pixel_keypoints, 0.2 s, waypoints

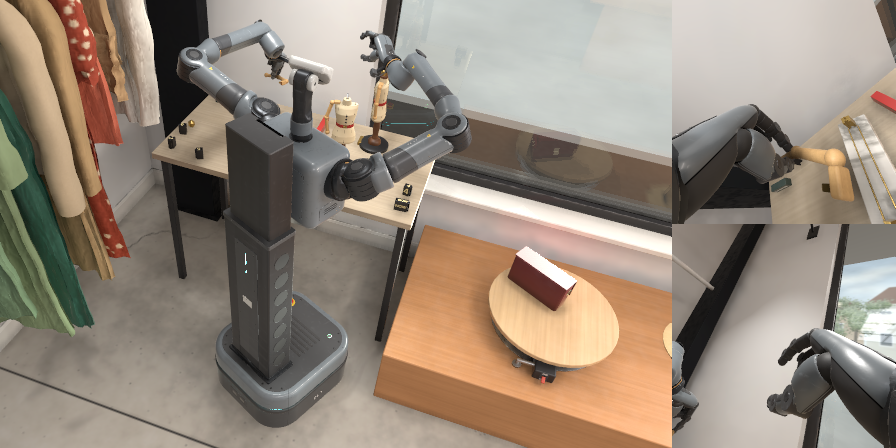R 100 -614 2034, -57 -18 80, 9 -98 -16, 30, tips 17 15 123, 26 78 125, 6 44 75, -13 41 66. L -243 -596 2336, -29 61 74, -25 70 -67, 0, tips 15 -35 123, 24 -56 125, 6 -45 63, -14 -43 56. Base. Camera 1428, 8 -73 -68

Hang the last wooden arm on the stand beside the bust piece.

R550232502526248502528222501t500500500i500500500m500500500r500500500 L455231488449272488450268488t503494499i499506498m500500500r500500500 B500500500
